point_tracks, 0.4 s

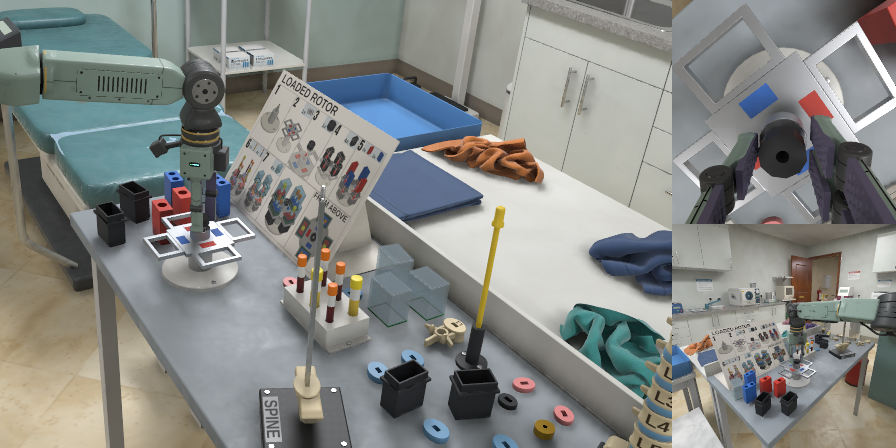R -242 -13 1392, -8 87 48, 7 -47 88, 37. Base. Camera 788, 8 -87 -48
0: (199.4, 153.8, 1.334)
1: (195.6, 223.1, 1.367)
2: (202.8, 208.3, 1.416)
base: (0.000, 0.000, 0.000)

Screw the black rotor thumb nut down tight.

0: (199.5, 154.1, 1.334)
1: (191.3, 220.5, 1.374)
2: (207.4, 211.2, 1.408)
